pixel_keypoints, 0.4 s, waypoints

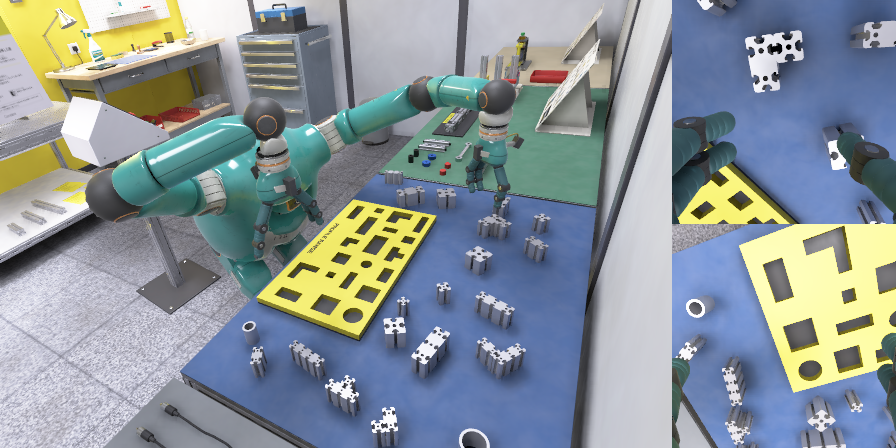R -95 18 808, 11 83 54, 71 -45 55, 126, tips 0 -75 146, 12 74 147, -12 74 147. L 365 -74 978, 11 83 55, 29 50 -81, 69, tips 0 46 146, 12 -41 147, -12 -41 147. Base. Camera 655, -11 -83 -55

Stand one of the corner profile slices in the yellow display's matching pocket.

R441432500 L665409557674484554646460552t500498500i500498500m500498500 B500500500
